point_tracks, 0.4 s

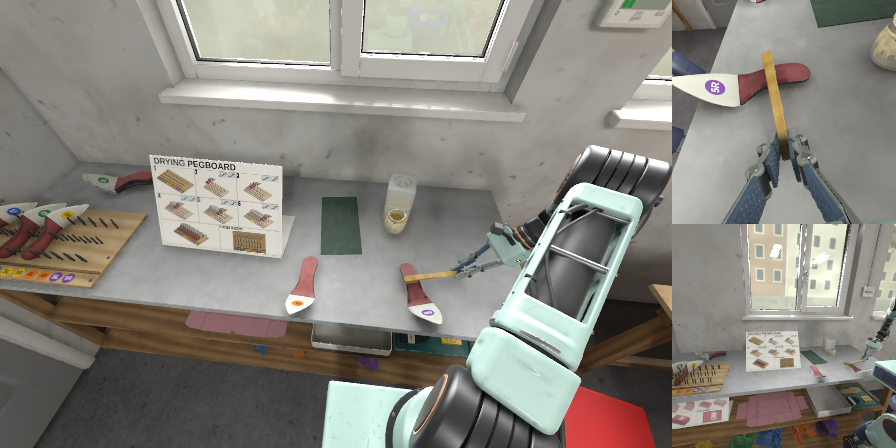R 373 142 826, -62 55 56, -15 -78 60, 13. Base. Head 6 49. Camera 762, 0 -66 -75
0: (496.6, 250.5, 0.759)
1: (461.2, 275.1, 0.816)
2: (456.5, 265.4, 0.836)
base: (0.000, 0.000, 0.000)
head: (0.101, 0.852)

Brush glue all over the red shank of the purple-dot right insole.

0: (504.1, 250.4, 0.763)
1: (468.0, 274.4, 0.822)
2: (463.8, 265.8, 0.840)
head: (0.098, 0.850)
